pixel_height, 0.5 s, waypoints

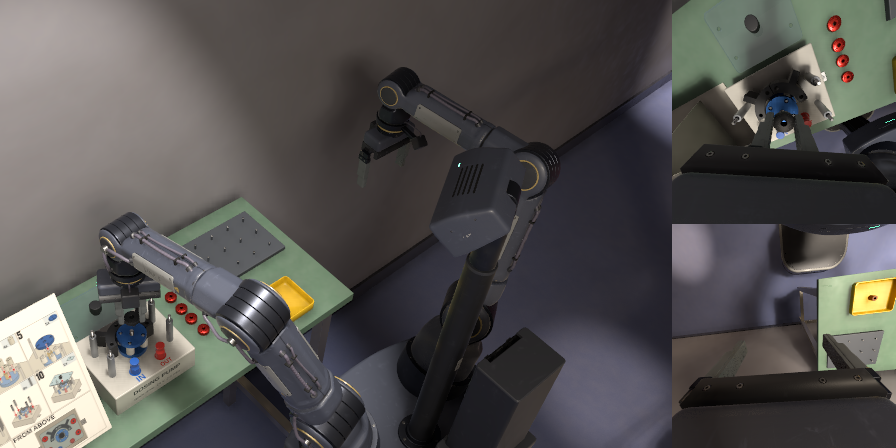R 254 1223 1398, 0 100 0, -74 0 -67, 110. L -232 1326 1025, 0 100 1, 97 -1 23, 28. Base. Camera 1479, 9 71 70, 99 -12 0

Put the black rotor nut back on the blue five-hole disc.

R381169256500500500500 L130322139500483500472 B500500500
